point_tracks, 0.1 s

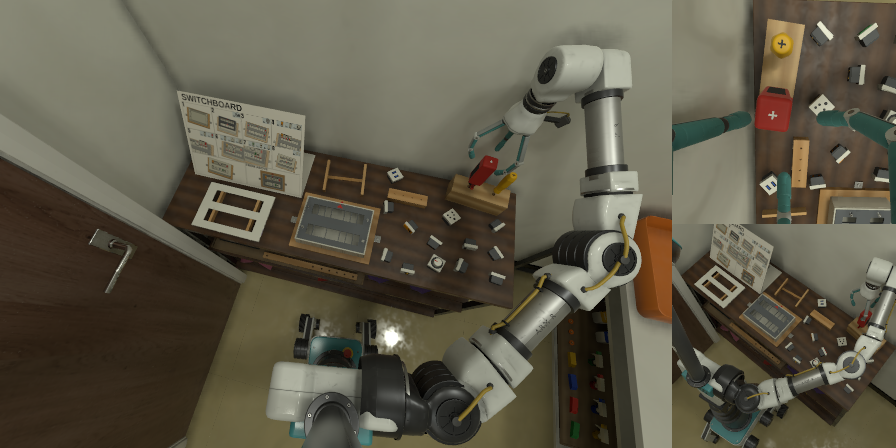R 436 -187 817, 0 36 93, -67 69 -27, 78, tips 0 -45 199, 39 22 200, -39 23 199. Base. Camera 954, -1 -36 -93
0: (512.9, 128.9, 0.705)
1: (497.6, 146.6, 0.830)
2: (479.4, 168.2, 0.804)
3: (0.000, -0.045, 0.199)
4: (0.039, 0.022, 0.200)
5: (-0.039, 0.023, 0.199)
base: (0.000, 0.000, 0.000)

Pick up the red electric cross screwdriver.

0: (518.6, 127.6, 0.709)
1: (504.8, 146.4, 0.832)
2: (482.5, 165.2, 0.810)
3: (0.000, -0.045, 0.200)
5: (-0.040, 0.023, 0.199)
